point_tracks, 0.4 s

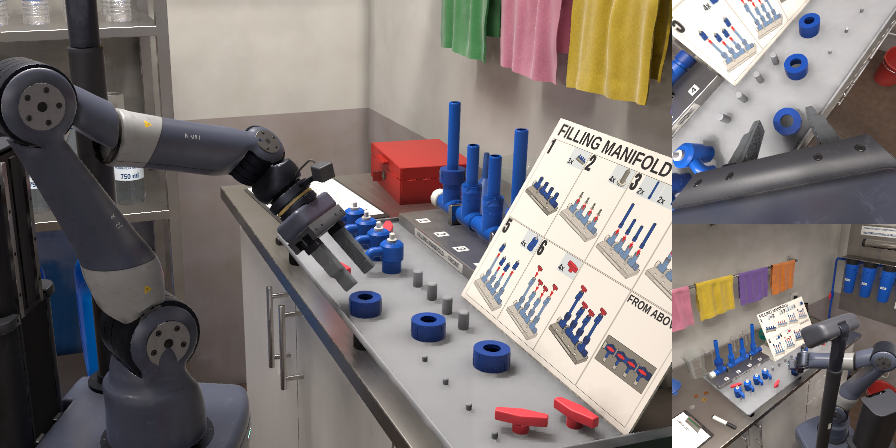R 29 70 1308, 66 75 -3, -38 30 -88, 63. Base. Camera 580, -1 -95 -31
0: (300.3, 208.6, 1.311)
1: (364.9, 261.7, 1.344)
2: (344.4, 281.3, 1.272)
base: (0.000, 0.000, 0.000)

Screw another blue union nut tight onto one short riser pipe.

0: (301.7, 208.5, 1.312)
1: (366.2, 261.6, 1.345)
2: (345.8, 281.1, 1.272)
